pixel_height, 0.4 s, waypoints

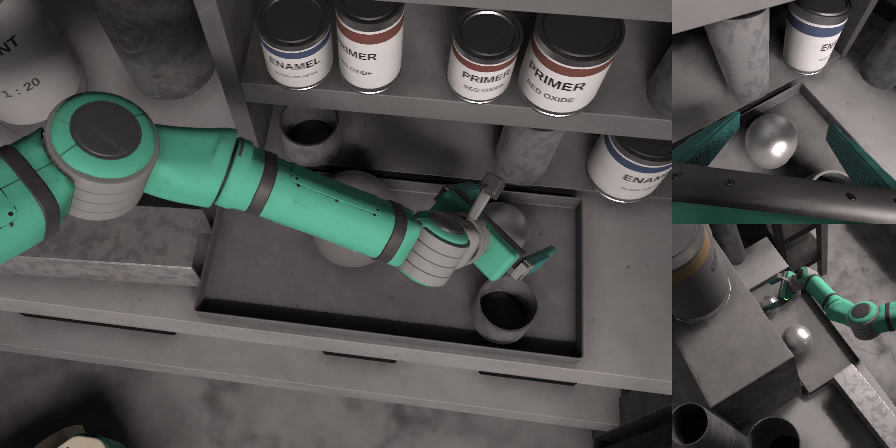R 221 965 433, 53 72 44, 64 0 -77, 128. Camera 1068, -4 91 41, 100 5 0

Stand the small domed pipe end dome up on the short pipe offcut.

R511220102500500500480
